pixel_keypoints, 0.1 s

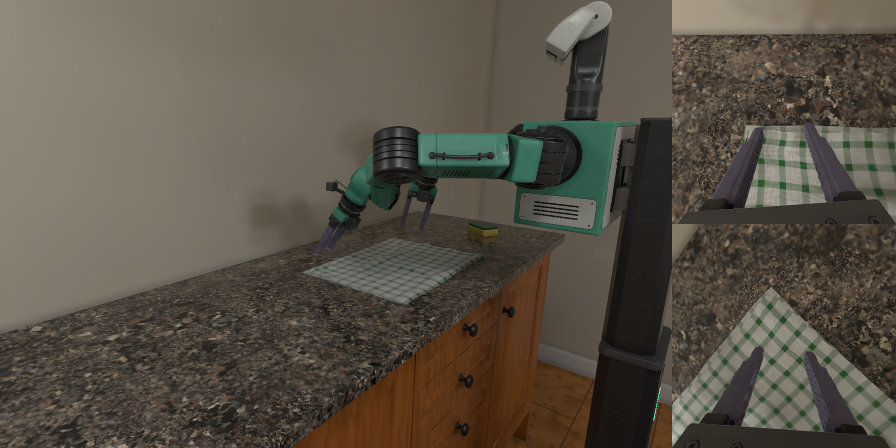R 248 0 1369, -18 87 45, 98 21 0, 50. L -30 64 1174, -45 74 50, 57 -19 80, 50. Camera 405, 0 -97 -24

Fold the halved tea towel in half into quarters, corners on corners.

R592446480572493486593503466 L510481510499525510484533511
